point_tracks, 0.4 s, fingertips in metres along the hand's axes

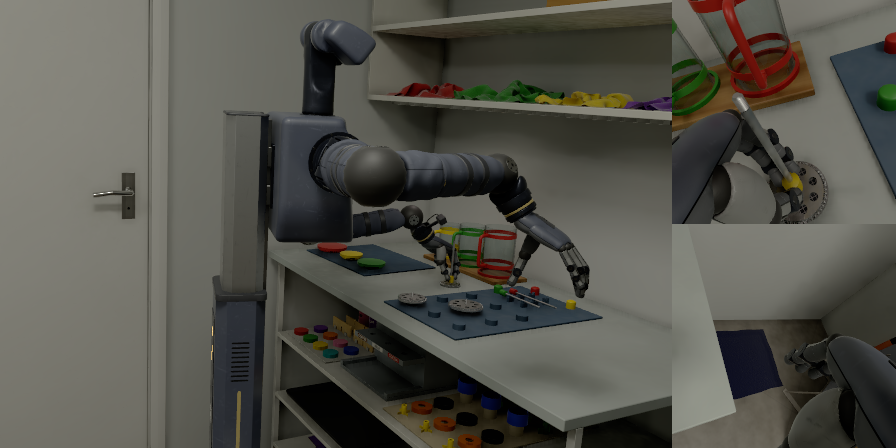R 381 110 1278, -6 98 19, 95 11 -28, 96, tips 15 -12 123, 21 106 124, 4 106 125, -13 107 122, -28 104 102. L 348 160 2148, 17 98 -8, -77 8 -64, 8, tips 16 -36 124, 23 -60 125, 6 -58 125, -10 -41 57, -21 -41 52. Base. Camera 565, 5 -98 -19
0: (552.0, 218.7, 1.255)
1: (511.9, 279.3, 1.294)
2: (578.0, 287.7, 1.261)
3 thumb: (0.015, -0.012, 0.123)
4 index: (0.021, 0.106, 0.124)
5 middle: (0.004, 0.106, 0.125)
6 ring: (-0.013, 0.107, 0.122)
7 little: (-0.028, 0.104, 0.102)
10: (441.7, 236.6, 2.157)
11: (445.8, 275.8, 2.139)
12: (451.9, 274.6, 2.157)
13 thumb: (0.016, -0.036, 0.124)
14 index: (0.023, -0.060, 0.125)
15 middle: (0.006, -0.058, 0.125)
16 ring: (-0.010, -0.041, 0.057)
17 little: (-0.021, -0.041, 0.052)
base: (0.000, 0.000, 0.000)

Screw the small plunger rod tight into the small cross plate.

0: (552.3, 218.6, 1.256)
1: (512.2, 279.1, 1.294)
2: (578.3, 287.6, 1.262)
10: (450.4, 237.7, 2.170)
11: (445.6, 276.2, 2.150)
12: (452.1, 276.6, 2.150)
13 thumb: (0.017, -0.056, 0.116)
14 index: (0.022, -0.050, 0.121)
15 middle: (0.006, -0.048, 0.121)
16 ring: (-0.010, -0.043, 0.056)
17 little: (-0.021, -0.041, 0.051)
